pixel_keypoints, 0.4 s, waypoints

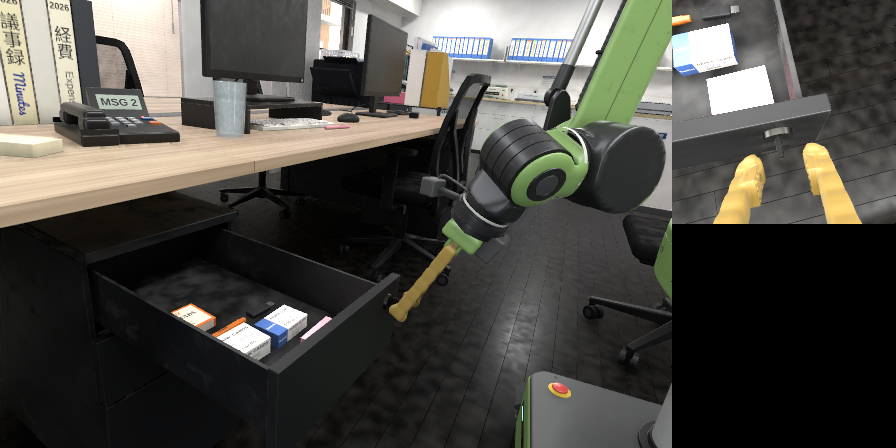R 106 115 598, -42 72 55, 55 -28 79, 32. Camera 868, 8 -94 -33

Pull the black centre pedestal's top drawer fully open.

R636500460569599452589567487
